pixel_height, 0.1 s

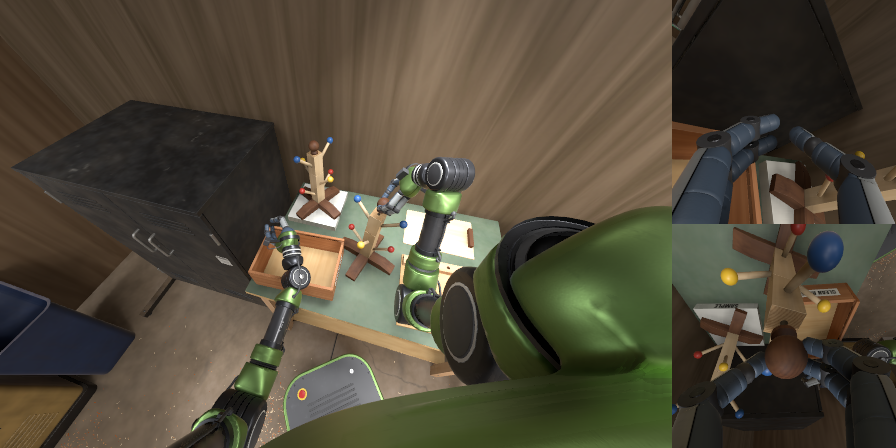R 152 519 472, -48 87 11, -19 2 -98, 30, tips 0 -22 144, 12 25 146, -12 24 146. L -234 655 485, -62 21 75, 42 -72 55, 10, tips 0 14 145, 12 -13 147, -12 -14 147. Camera 882, 0 80 60, 100 0 0

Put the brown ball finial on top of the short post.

R383202360498500499485t500530486i500471488m500472488 L271224227500500500501t500500500i500500499m500500500
